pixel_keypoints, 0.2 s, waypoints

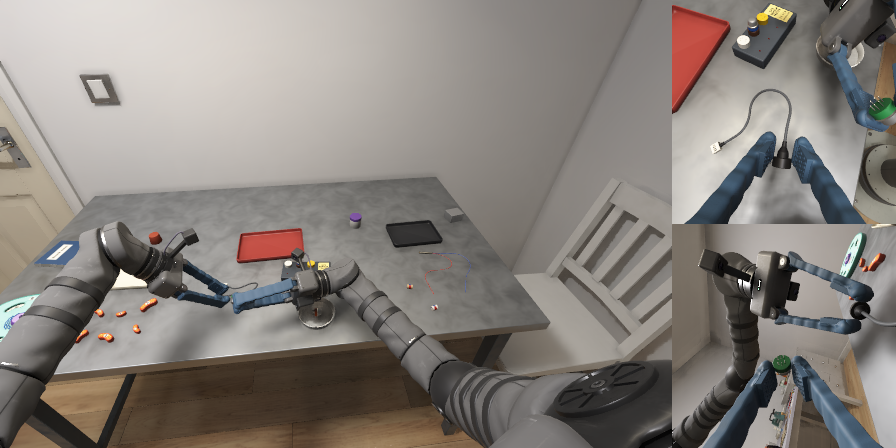R -202 165 648, -90 14 -41, -29 52 81, 17. L -271 168 727, 54 50 67, 34 60 -72, 19. Camera 641, 0 -80 -60

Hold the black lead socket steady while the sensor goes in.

R458596500404612505403618495 L330573485384594493382588475
